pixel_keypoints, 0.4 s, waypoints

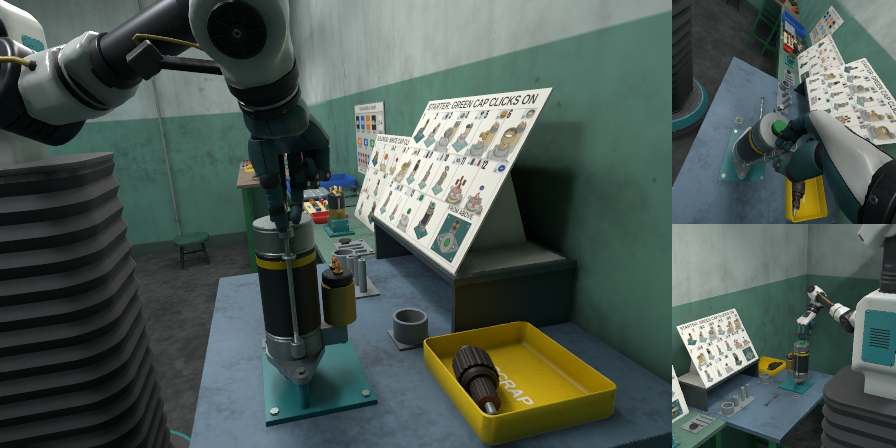R -59 -10 480, 8 96 26, 14 -27 95, 16, tips 14 32 125, 24 62 125, 7 63 125, -10 40 66, -21 39 59. Base. Camera 361, -7 -96 -25

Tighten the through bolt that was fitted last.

R436330503444495499450483500t500500500i500501499m500500500r500500500l500501499 B500500500
